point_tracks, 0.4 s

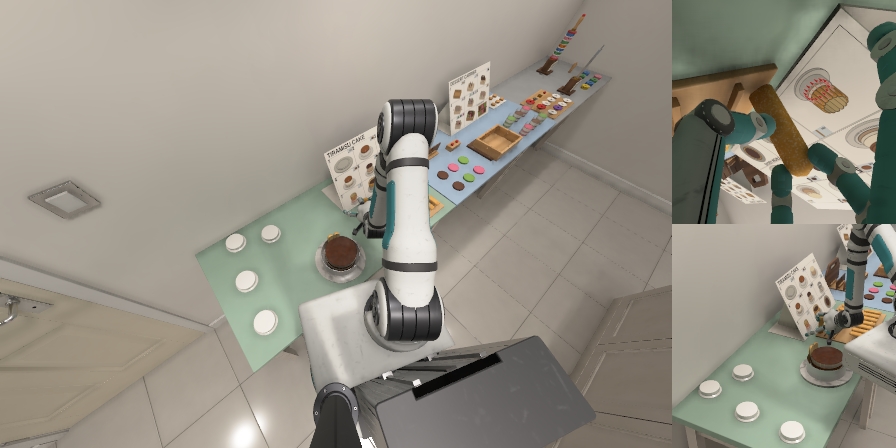R 135 -86 1022, -1 -41 91, -1 -91 -41, 38, tips 0 -25 145, 93 -30 143, 18 21 146, -18 21 146, -93 -30 143. Base. Camera 888, 0 -54 -84
0: (368.5, 213.9, 0.912)
1: (364.4, 210.0, 1.034)
2: (364.9, 198.0, 1.010)
3: (0.000, -0.025, 0.145)
4: (0.093, -0.030, 0.143)
5: (0.018, 0.021, 0.146)
6: (-0.018, 0.021, 0.146)
7: (-0.093, -0.030, 0.143)
base: (0.000, 0.000, 0.000)

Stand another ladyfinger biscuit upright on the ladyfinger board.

0: (368.3, 214.9, 0.919)
1: (364.3, 210.6, 1.040)
2: (364.8, 199.3, 1.017)
4: (0.095, -0.031, 0.141)
5: (0.015, 0.021, 0.145)
6: (-0.016, 0.022, 0.145)
7: (-0.096, -0.031, 0.141)
